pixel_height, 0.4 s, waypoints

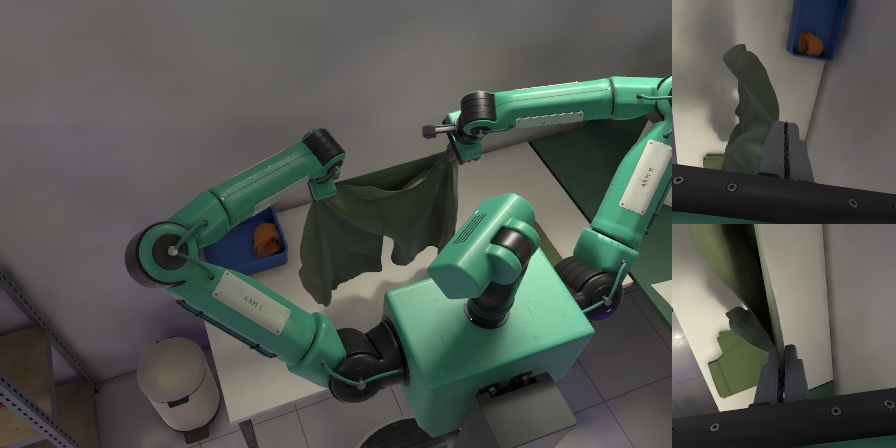R 266 1070 998, -10 94 33, -32 -34 88, 3. L -58 1057 877, -11 94 32, -31 -34 89, 2. Base. Camera 1650, -1 80 60, 100 1 0

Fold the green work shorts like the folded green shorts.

R451153580500500500499 L313190593500500501498 B500500500
